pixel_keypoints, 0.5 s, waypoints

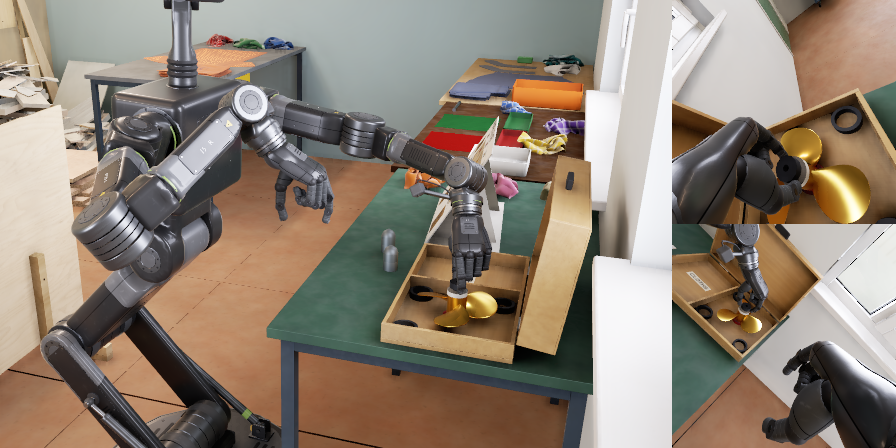R -56 -16 1360, -2 93 36, 99 6 -10, 41, tips 15 8 124, 15 85 126, 6 43 74, -10 40 66, -21 39 60. L 250 120 1535, -2 93 37, 0 -37 93, 19, tips 17 -23 124, 15 -69 125, 7 -44 70, -10 -40 63, -22 -40 57. Base. Camera 1556, 2 -93 -36

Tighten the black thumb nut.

R468389500451484500487486500t499499500i500500500m500500500r500500500l500500500 L626505500620583495621589505t491486498i507514497m500500500r500500499l500500500 B500500500
